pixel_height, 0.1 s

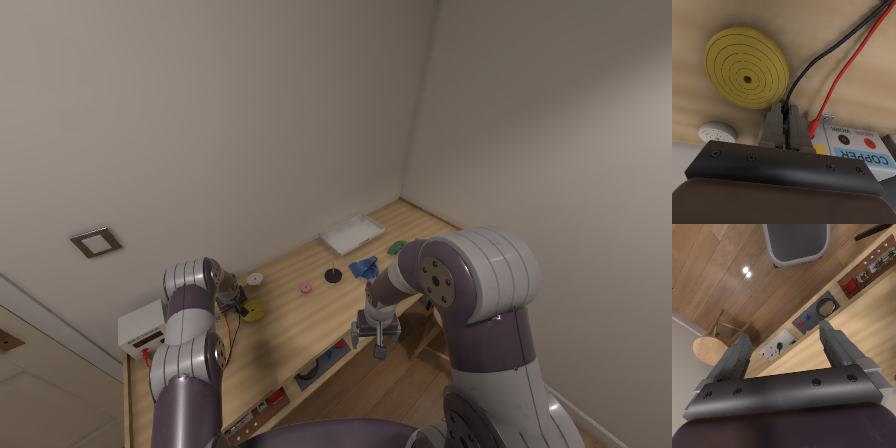R 104 638 303, 0 100 0, -100 0 -7, 94. L -400 817 515, -15 97 19, -79 0 -61, 11. Base. Camera 859, 0 60 80, 100 0 0

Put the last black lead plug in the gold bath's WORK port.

R372340220500500500500 L235306043500500500489
